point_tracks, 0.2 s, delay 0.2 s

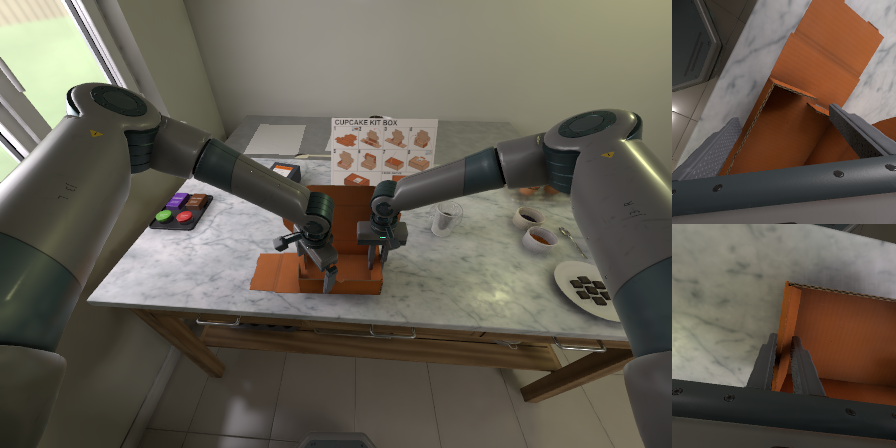R 122 125 778, 0 71 70, -100 -1 2, 20. L -64 132 733, -9 60 80, -58 -68 44, 128. Base. Camera 1576, 0 -71 -70
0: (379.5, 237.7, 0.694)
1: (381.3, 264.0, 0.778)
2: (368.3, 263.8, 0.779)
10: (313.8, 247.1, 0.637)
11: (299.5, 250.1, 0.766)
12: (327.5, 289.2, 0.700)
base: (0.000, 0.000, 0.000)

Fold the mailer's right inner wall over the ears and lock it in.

0: (378.5, 242.6, 0.708)
1: (377.2, 267.9, 0.792)
2: (370.8, 267.8, 0.792)
10: (313.1, 248.7, 0.646)
11: (299.7, 253.8, 0.774)
12: (327.5, 291.7, 0.702)
base: (0.000, 0.000, -0.001)
